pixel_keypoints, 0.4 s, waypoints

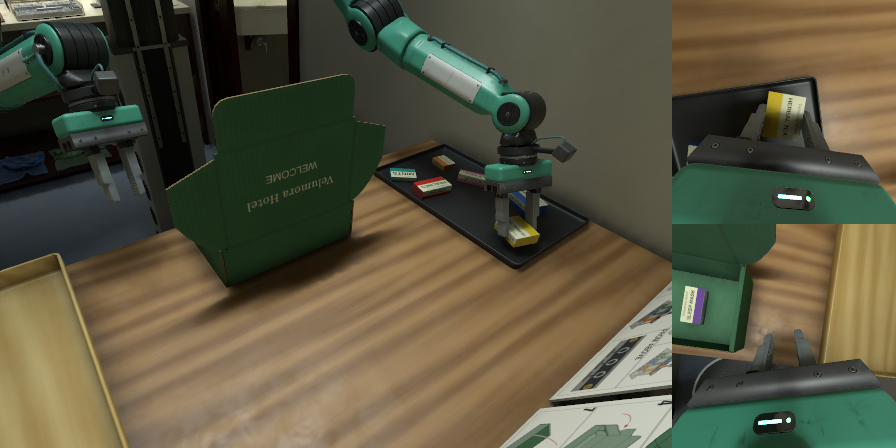R -322 -50 656, 24 94 23, -58 33 -75, 30. L 339 6 803, 9 96 25, -95 16 -26, 51. Base. Camera 1279, 4 -80 -61

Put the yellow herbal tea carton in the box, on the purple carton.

R261331501305442501274455501 L640355519626454519655447517 B500500500
